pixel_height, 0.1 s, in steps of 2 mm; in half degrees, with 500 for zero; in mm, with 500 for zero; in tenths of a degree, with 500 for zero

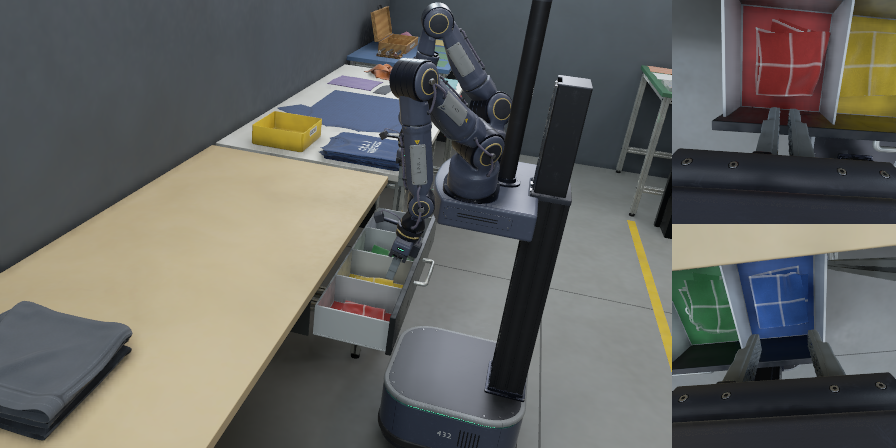R 293 774 2071, 0 100 0, 30 0 95, 51. L 217 836 1518, -22 97 7, 29 0 96, 9. Base. Camera 1633, 3 42 91, 100 -8 0

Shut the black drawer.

R402175435 L400277397502500507501 B500500500
